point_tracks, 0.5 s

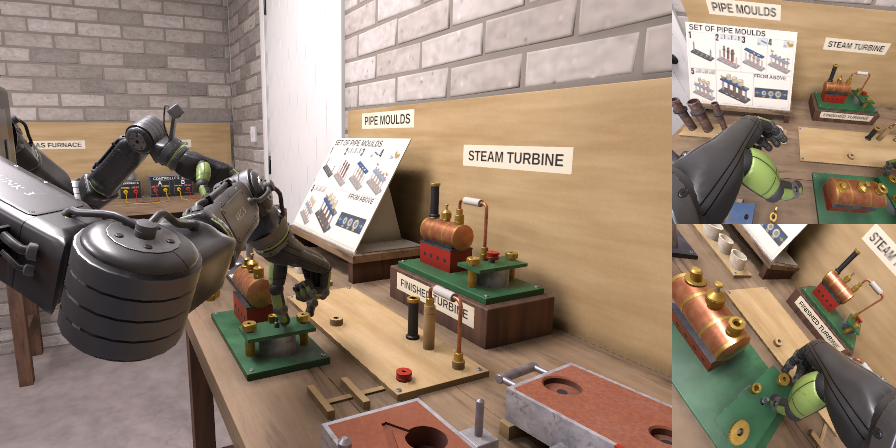R -62 141 775, 0 98 18, 70 -13 71, 21, tips 15 23 124, 15 74 125, 6 43 74, -10 40 66, -21 39 60. L -221 -44 1013, 46 83 -31, -71 13 -69, 62, tips 15 -8 124, 21 -85 125, 4 -86 126, -13 -86 122, -28 -88 109. Camera 1196, -1 -98 -18
0: (294.6, 238.1, 0.753)
1: (286.1, 315.4, 0.761)
2: (305.4, 308.7, 0.790)
3: (0.015, 0.023, 0.124)
4: (0.015, 0.074, 0.125)
5: (0.006, 0.043, 0.074)
6: (-0.010, 0.040, 0.066)
7: (-0.021, 0.039, 0.060)
10: (206.9, 156.2, 1.050)
11: (211.0, 203.9, 0.984)
12: (245.1, 200.0, 1.041)
13: (0.015, -0.008, 0.124)
14: (0.021, -0.085, 0.125)
15: (0.004, -0.086, 0.126)
16: (-0.013, -0.086, 0.122)
17: (-0.028, -0.088, 0.109)

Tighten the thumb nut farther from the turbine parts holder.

0: (274.2, 197.1, 0.729)
1: (268.3, 277.2, 0.738)
2: (284.1, 271.6, 0.766)
3: (0.015, 0.025, 0.124)
4: (0.015, 0.069, 0.125)
5: (0.006, 0.043, 0.075)
7: (-0.021, 0.039, 0.059)
17: (-0.027, -0.087, 0.109)
